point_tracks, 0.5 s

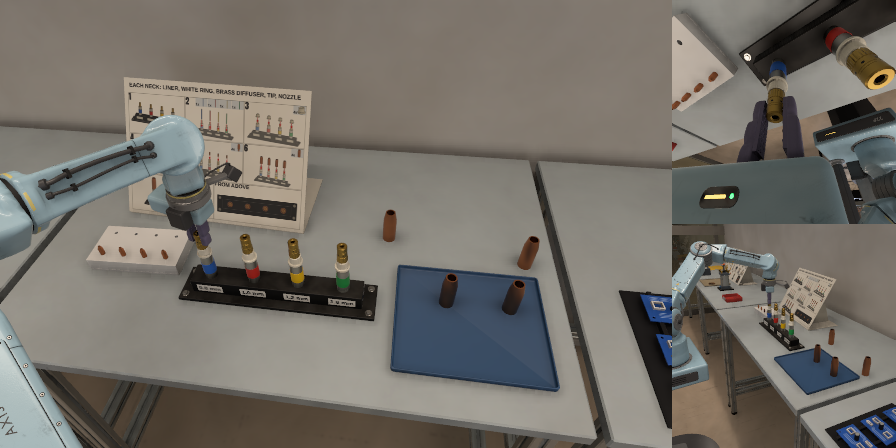R -234 23 802, 3 72 70, 91 27 -32, 17. Base. Camera 717, -3 -71 -70
0: (184.5, 183.1, 0.719)
1: (193.4, 233.4, 0.808)
2: (210.7, 239.3, 0.797)
base: (0.000, 0.000, 0.000)

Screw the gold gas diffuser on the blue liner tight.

0: (183.6, 184.0, 0.717)
1: (197.5, 234.9, 0.805)
2: (205.2, 239.7, 0.796)
